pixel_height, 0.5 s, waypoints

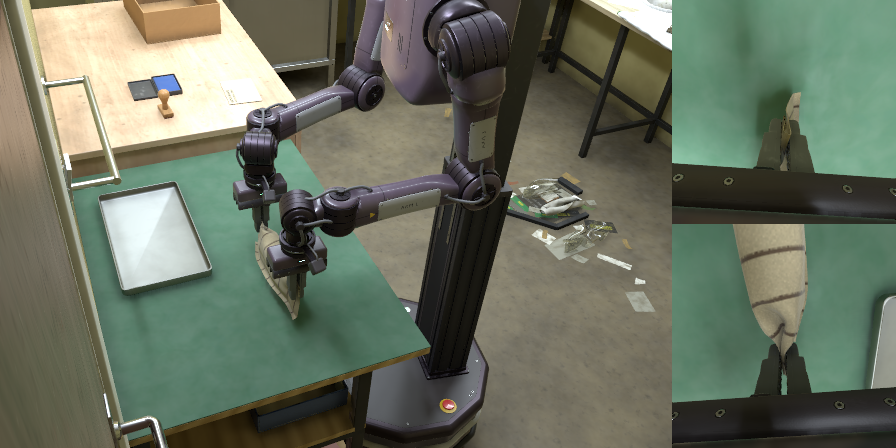R -118 999 1207, 1 100 0, -92 0 -39, 5. L -29 999 998, 0 100 0, -92 0 -38, 5. Base. Camera 1086, 3 63 77, 100 -5 0

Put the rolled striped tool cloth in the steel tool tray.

R224201091500500500495 L255262091499499500495 B500500500
